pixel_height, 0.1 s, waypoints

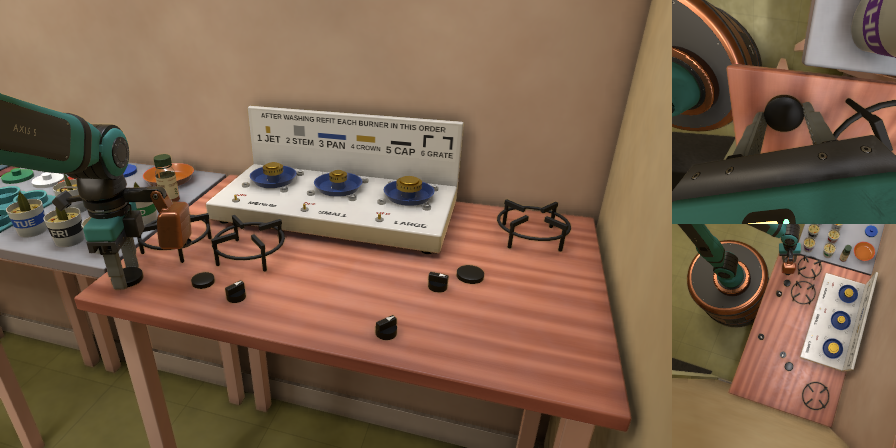R -381 507 769, 0 100 0, -1 0 100, 52. Camera 522, -1 48 88, 100 2 0

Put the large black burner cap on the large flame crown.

R124270017500500500490
